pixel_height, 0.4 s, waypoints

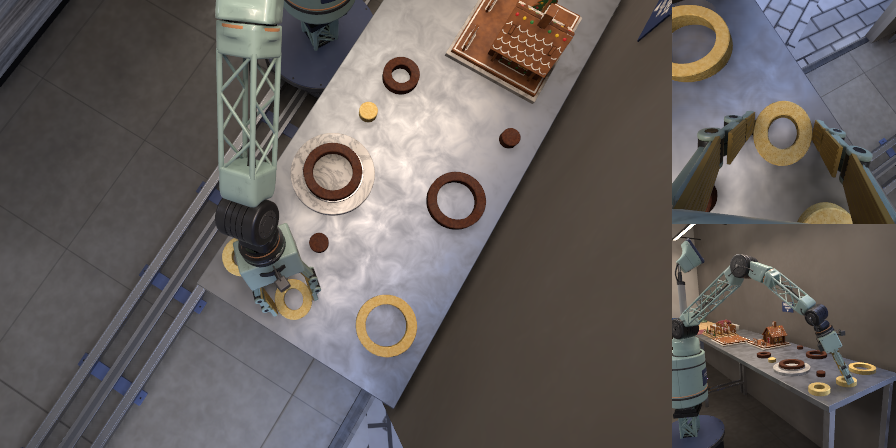R -98 1065 -5, 16 89 -43, -93 0 -36, 91. Base. Camera 1110, 1 99 17, 100 -1 0

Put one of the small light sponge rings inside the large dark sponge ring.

R296277091500498500497 B500500500
